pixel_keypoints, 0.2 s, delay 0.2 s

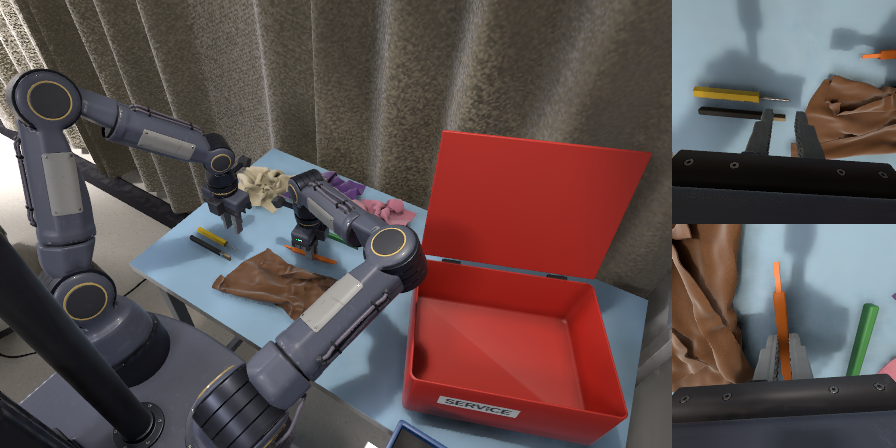R -63 75 1106, 0 70 72, 39 -66 64, 11. L -258 5 1074, 0 69 72, 85 39 -37, 24. Base. Camera 868, 0 -70 -72

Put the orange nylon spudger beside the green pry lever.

R481480499480535501484525496 L388448500 B500500500
